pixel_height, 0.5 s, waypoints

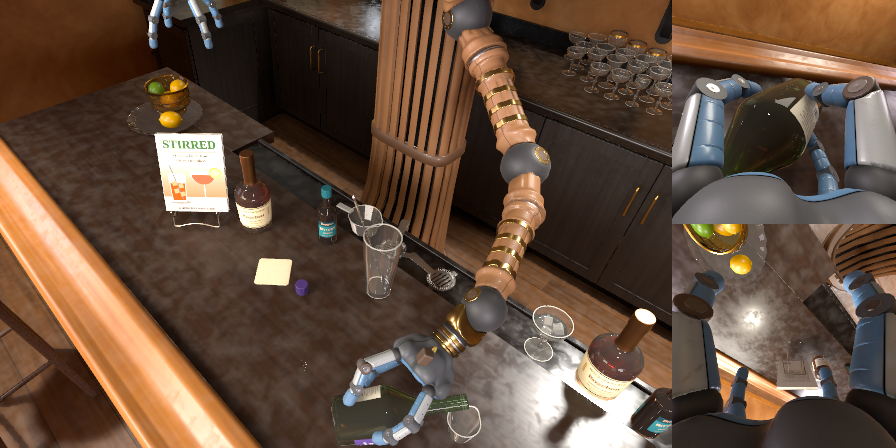R -435 531 1404, 0 100 0, 70 0 -71, 195, tips 0 -110 179, 109 0 179, 0 109 179, -109 0 179. L 61 829 393, -75 45 -49, -60 -77 20, 89, tips 0 52 178, 54 -1 178, -2 -56 178, -55 -1 178. Camera 908, 0 68 73, 100 0 0

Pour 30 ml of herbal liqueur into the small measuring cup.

R187031378500500500500 L369412081500502505485t500469488i455501481m502547480r547501480
